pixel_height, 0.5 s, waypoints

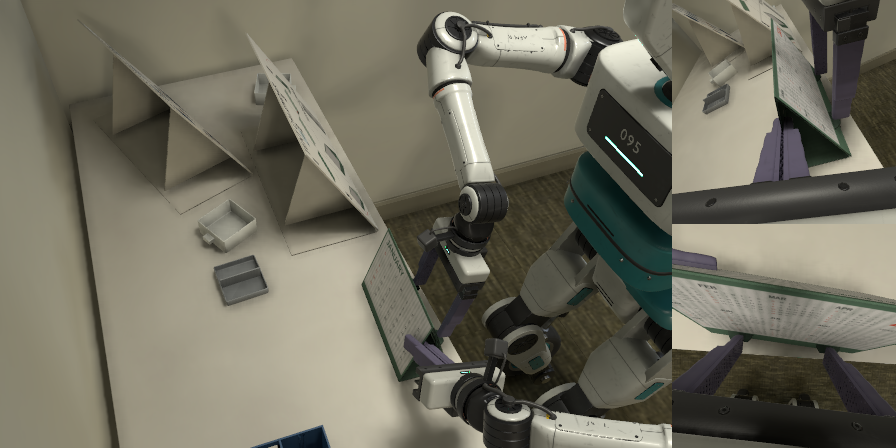R 175 988 692, -21 98 -6, -28 0 96, 109. L 127 947 583, -38 48 79, 92 30 26, 1. Camera 1033, 0 74 67, 100 0 0

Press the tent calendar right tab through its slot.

R434301056498500506494 L412343084500500500499
